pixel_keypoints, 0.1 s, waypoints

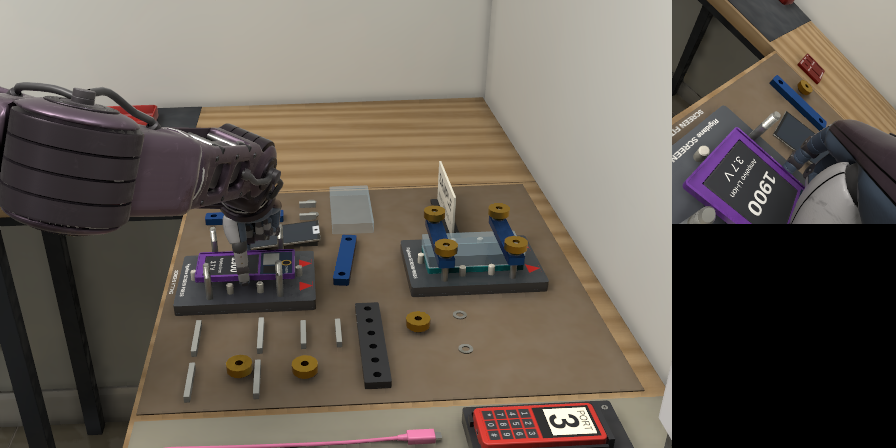R -111 46 968, 2 88 48, -5 -47 88, 36, tips 13 6 105, 13 72 105, 5 38 53, -9 35 47, -18 35 43. Base. Camera 537, -2 -88 -48

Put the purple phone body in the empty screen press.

R402426502409571509411545496t501512499i500490500m500500500r501499501l501499501 B500500500
